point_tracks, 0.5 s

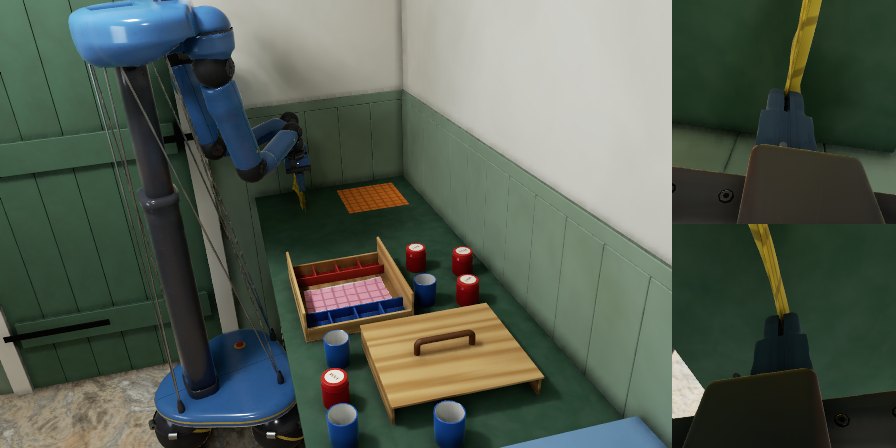R -132 -140 2188, 14 89 44, 98 -19 5, 2. L -153 -209 2333, 14 89 44, -98 19 -6, 2. Base. Camera 955, -8 -90 -44
0: (295.5, 157.5, 2.136)
1: (298.1, 187.2, 2.188)
2: (303.7, 186.2, 2.189)
10: (292.7, 144.8, 2.280)
11: (295.2, 172.9, 2.333)
12: (300.4, 171.9, 2.334)
base: (0.000, 0.000, 0.000)

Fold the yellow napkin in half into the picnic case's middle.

0: (296.2, 151.2, 2.111)
1: (301.1, 181.1, 2.163)
2: (306.2, 180.0, 2.162)
10: (296.4, 138.6, 2.256)
11: (301.0, 166.9, 2.308)
12: (305.8, 165.8, 2.307)
